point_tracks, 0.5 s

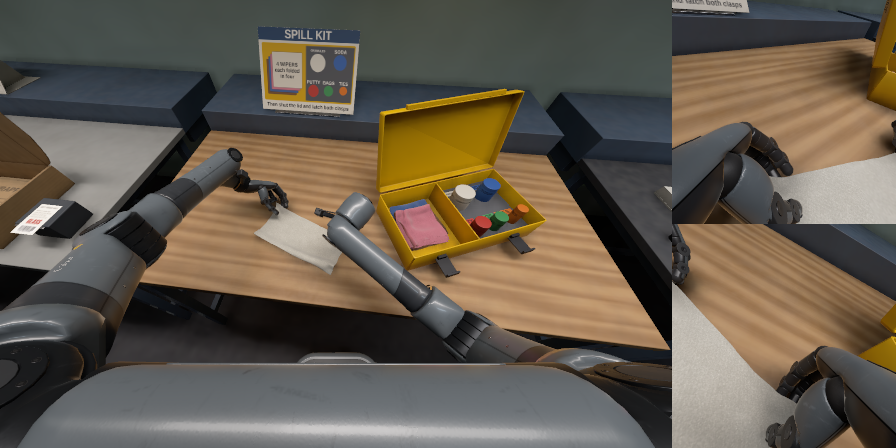R 19 44 737, -20 74 65, 24 -60 76, 28, tips 17 25 123, 26 69 124, 6 69 124, -13 40 66. L -200 -57 797, 47 82 32, -46 54 -71, 28, tips 17 -25 123, 26 -69 124, 6 -69 124, -13 -40 66. Base. Head 0 55. Camera 656, 0 -57 -82
0: (349.5, 207.9, 0.660)
1: (339.3, 241.2, 0.719)
2: (342.4, 231.8, 0.755)
3: (0.017, 0.025, 0.123)
4: (0.026, 0.069, 0.124)
5: (0.006, 0.069, 0.124)
6: (-0.013, 0.040, 0.066)
10: (259.3, 177.1, 0.758)
11: (274.4, 210.4, 0.780)
12: (282.9, 203.9, 0.814)
13: (0.017, -0.025, 0.123)
14: (0.026, -0.069, 0.124)
15: (0.006, -0.069, 0.124)
16: (-0.013, -0.040, 0.066)
base: (0.000, 0.000, 0.000)
head: (0.001, 0.961)

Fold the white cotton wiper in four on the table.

0: (352.0, 201.8, 0.657)
1: (341.6, 235.7, 0.717)
2: (344.4, 226.5, 0.753)
4: (0.025, 0.069, 0.125)
5: (0.006, 0.070, 0.124)
6: (-0.013, 0.040, 0.067)
10: (258.2, 170.9, 0.754)
11: (273.6, 204.4, 0.776)
12: (282.1, 198.1, 0.810)
13: (0.017, -0.024, 0.123)
15: (0.006, -0.070, 0.124)
16: (-0.013, -0.041, 0.066)
